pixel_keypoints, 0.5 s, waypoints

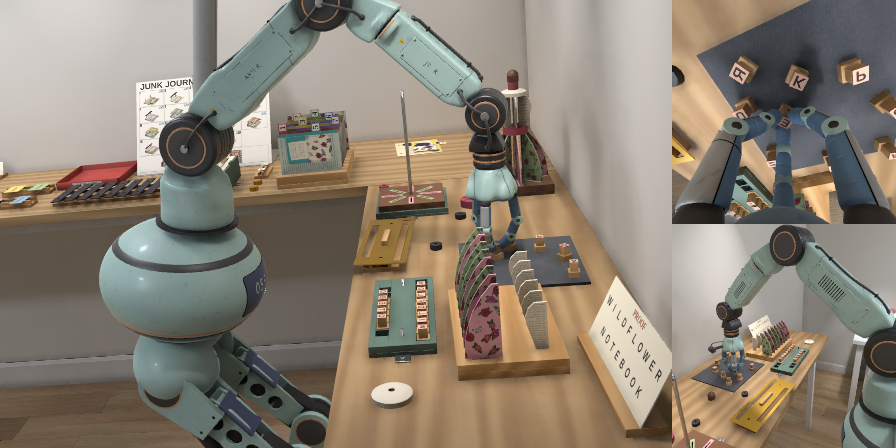R 299 34 1589, 12 94 32, 55 21 -81, 11, tips 0 -11 148, 13 7 147, -13 7 147. Base. Camera 604, -11 -94 -31

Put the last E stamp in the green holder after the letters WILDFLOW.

R643408483643499481650503485t500502499i490498496m510497495 B500500500
